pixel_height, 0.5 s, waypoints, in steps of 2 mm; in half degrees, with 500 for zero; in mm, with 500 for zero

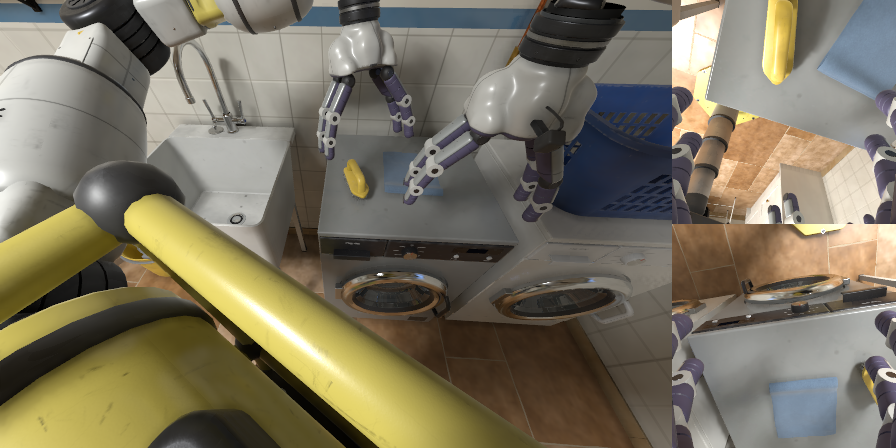R 275 325 342, 0 100 0, -98 0 20, 202, tips 29 -117 235, 29 116 235, -29 116 235, -29 -116 235. L 82 331 571, 14 97 -20, 93 -6 36, 202, tips 29 117 235, 29 -117 235, -29 -117 235, -29 117 235. Camera 1396, 0 78 63, 100 0 0

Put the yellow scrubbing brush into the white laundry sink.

R467193535500500500500 L359121544523511515500t500500500i500500500m500500500r500500500
